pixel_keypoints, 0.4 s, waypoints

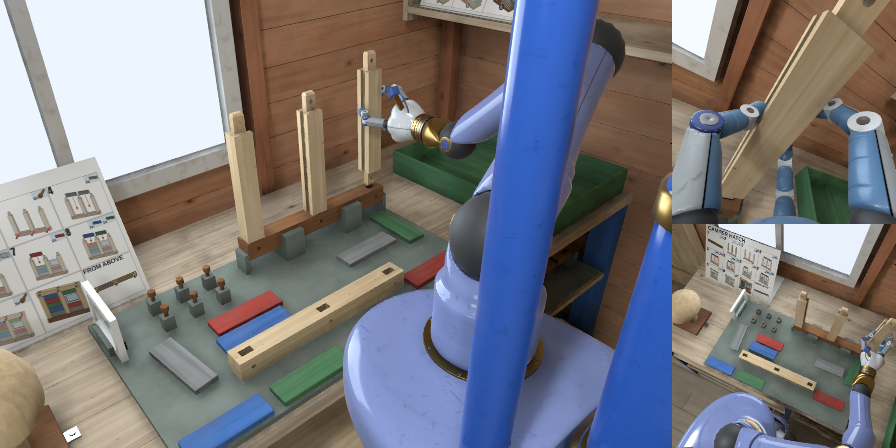R 84 -259 1276, -62 -38 69, 79 -35 51, 49, tips 0 -27 146, 29 20 147, -31 19 147. Base. Camera 1519, -3 -85 -53

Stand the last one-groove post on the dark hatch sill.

R573347503527332507545322500t500517493i495486497m506486497 B500500500
